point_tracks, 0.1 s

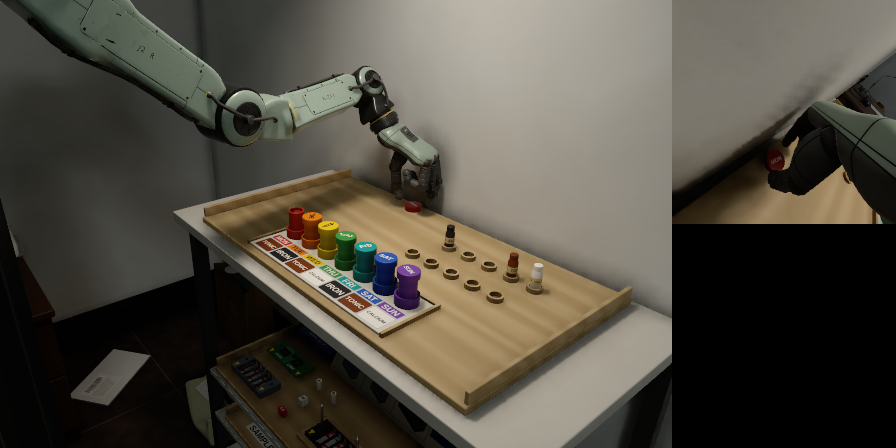R 174 -64 1263, 0 90 43, 89 20 -40, 29, tips 19 23 149, 19 90 150, 8 52 90, -13 48 80. Base. Camera 528, 0 -91 -43
0: (416.8, 142.0, 1.212)
1: (402.8, 192.2, 1.273)
2: (423.8, 196.1, 1.254)
3: (0.019, 0.023, 0.149)
4: (0.019, 0.090, 0.150)
5: (0.008, 0.052, 0.090)
6: (-0.013, 0.048, 0.080)
base: (0.000, 0.000, 0.000)

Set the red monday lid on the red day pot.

0: (417.1, 142.4, 1.212)
1: (403.0, 192.6, 1.274)
2: (424.0, 196.5, 1.254)
3: (0.019, 0.022, 0.149)
4: (0.019, 0.089, 0.150)
